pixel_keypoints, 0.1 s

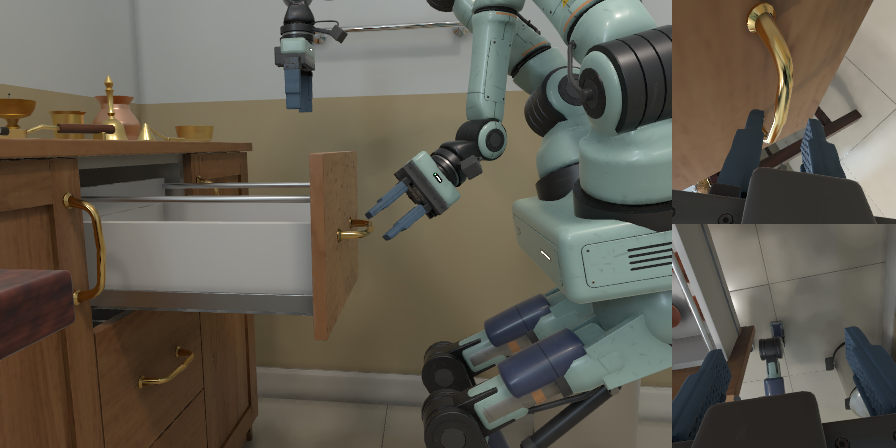R -74 -243 1068, 2 99 14, 16 -15 98, 94. L 73 -3 817, -75 61 -25, 63 78 1, 33. Camera 457, -2 -99 -14

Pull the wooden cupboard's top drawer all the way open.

R461230500 L614393494576485493553448494
